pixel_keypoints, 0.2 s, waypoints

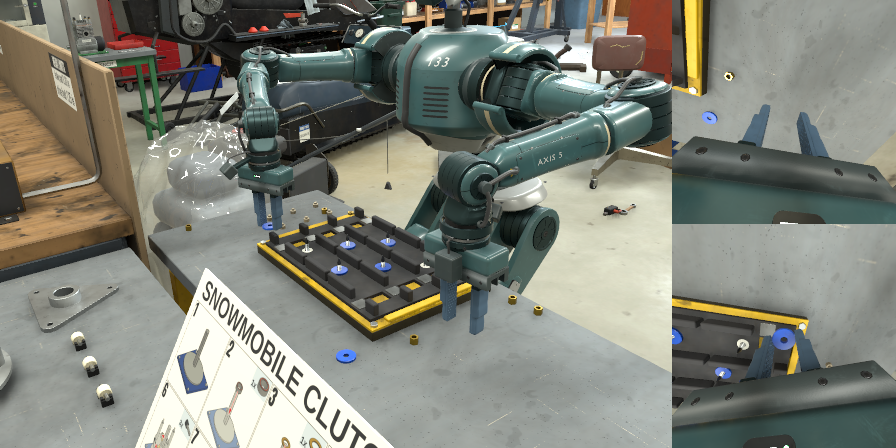R -137 -5 1280, 4 92 40, -82 -19 53, 30. L 180 133 879, 5 92 39, 63 28 -72, 39. Base. Camera 585, -5 -91 -40

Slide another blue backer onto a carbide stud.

R448416485456501492449498479 L628524500 B500500500
